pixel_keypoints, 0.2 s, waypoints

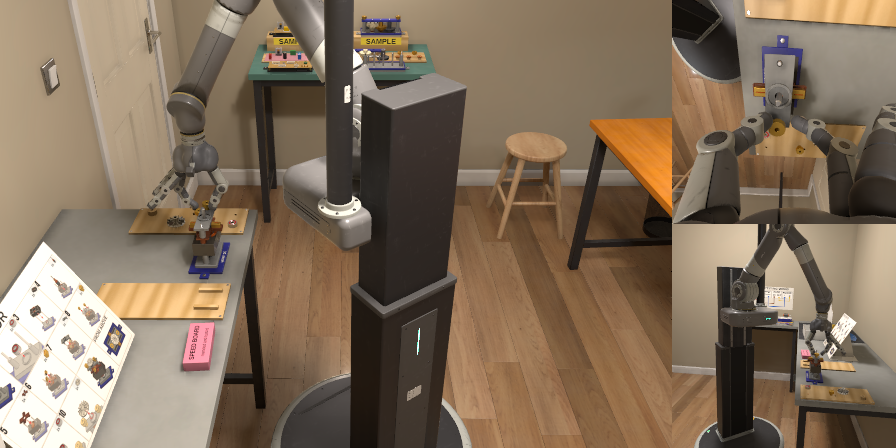R -352 -58 1732, 1 84 54, -100 0 2, 25, tips 0 -28 177, 30 123 158, 0 20 178, -30 125 157. Base. Camera 1863, -1 -84 -54

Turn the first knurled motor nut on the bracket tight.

R368405500380466500367466500t500507498i500502499m500501500r500500500 B500500500
